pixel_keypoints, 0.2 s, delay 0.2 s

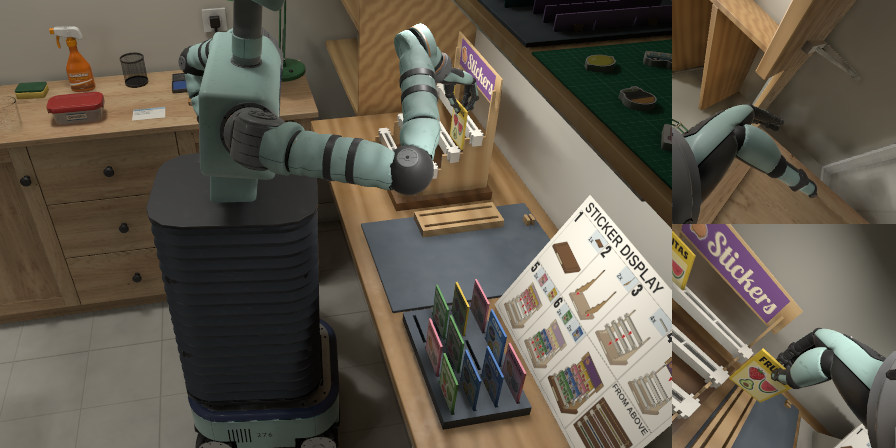R 275 -258 1457, 14 75 64, 96 -25 9, 0, tips 12 35 104, 18 48 106, 4 48 106. L -178 -185 2043, 46 43 78, -64 77 -4, 81, tips 13 10 103, 18 -89 104, 3 -90 105. Base. Camera 1844, -1 -79 -62

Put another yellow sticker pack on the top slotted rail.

R622216553620289551625287550t500506498i500497499m500497499 L421381500432429500453392500
